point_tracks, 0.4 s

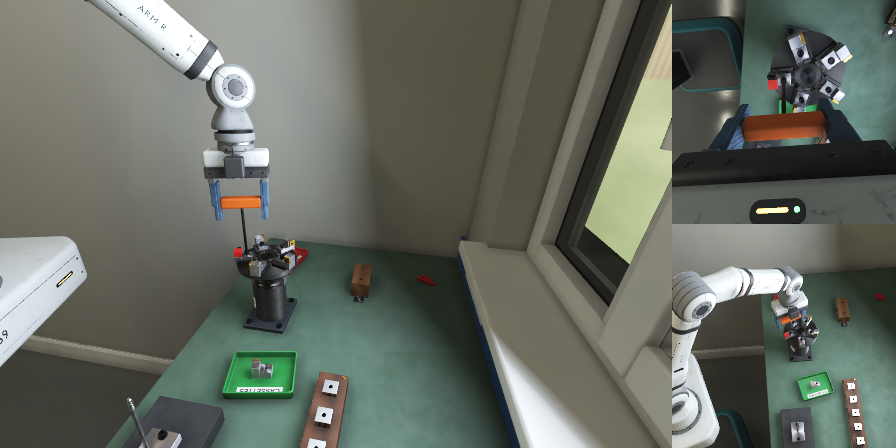R -182 -22 630, -1 94 35, 99 -3 13, 75. Base. Camera 514, 2 -90 -43
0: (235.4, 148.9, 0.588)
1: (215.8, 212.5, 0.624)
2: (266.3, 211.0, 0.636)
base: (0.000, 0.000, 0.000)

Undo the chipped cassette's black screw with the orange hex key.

0: (230.4, 151.3, 0.584)
1: (224.6, 221.3, 0.598)
2: (257.8, 206.3, 0.664)
base: (0.000, 0.000, -0.001)
